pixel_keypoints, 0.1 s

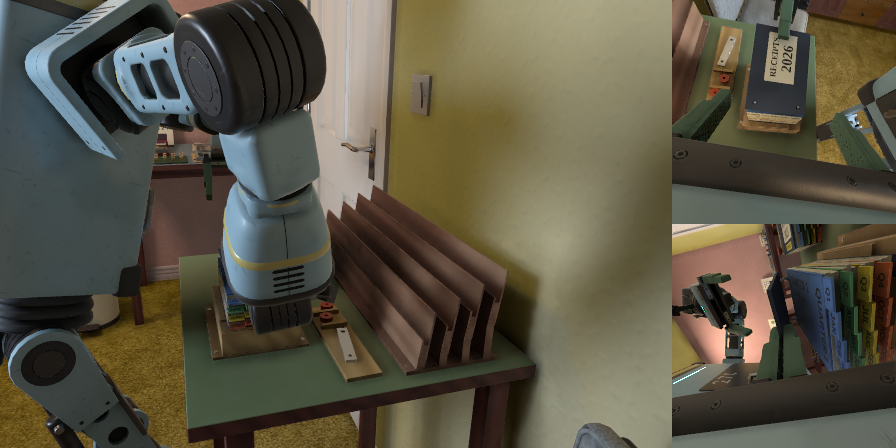R -127 65 823, -27 -14 95, 3 99 16, 2. L -178 -61 964, 14 86 -49, -98 4 -20, 110. Base. Camera 470, 2 -95 -31

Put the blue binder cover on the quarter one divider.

R433588500421552501422568500 L403376500371452500440449500 B500500500
